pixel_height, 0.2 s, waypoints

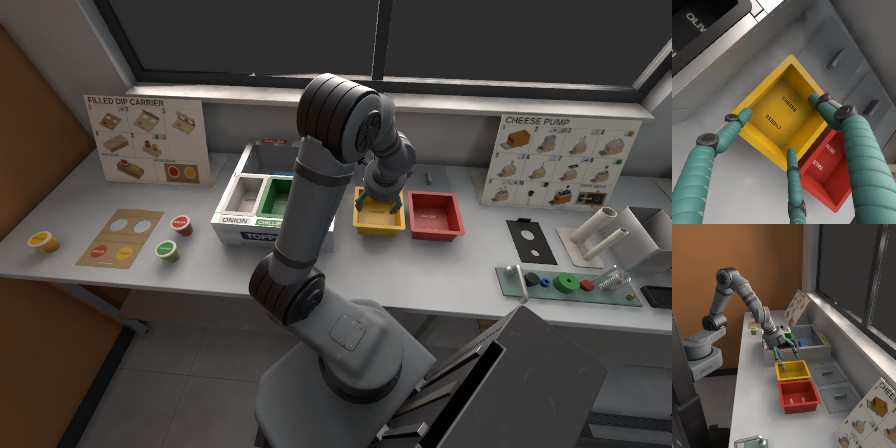R 124 625 581, 3 91 41, 10 -41 91, 98. Base. Head -42 52. Camera 740, 0 79 62, 100 0 0

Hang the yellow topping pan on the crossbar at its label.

R380203104501500499500 B500500500 E499500
